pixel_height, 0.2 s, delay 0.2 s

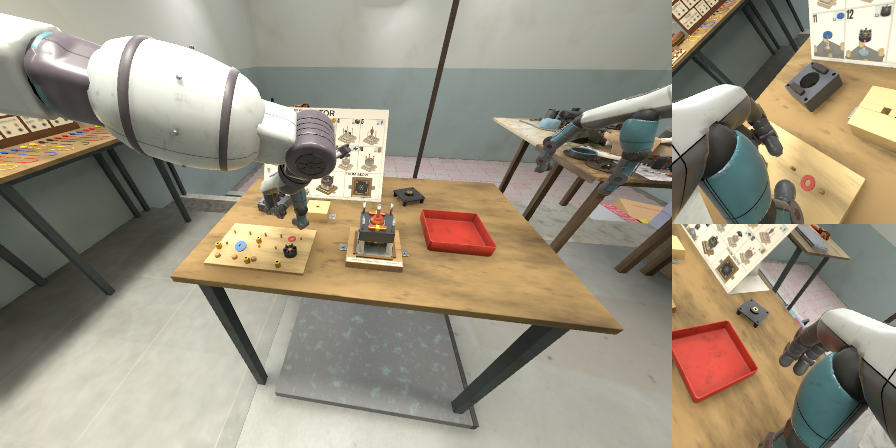R 488 199 424, -1 100 0, -42 -1 91, 87, tips 21 4 153, 33 112 155, 9 112 155. L -122 345 452, 0 100 0, 81 0 -59, 18, tips 24 -31 133, 26 -85 135, 8 -54 92. Base. Head 4 38. Camera 419, 0 61 79, 100 0 0

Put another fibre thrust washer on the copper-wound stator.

R574173220500500500501t500500500i500500500m500500500 L286229048500502500501t500500500m500500500 B500500500
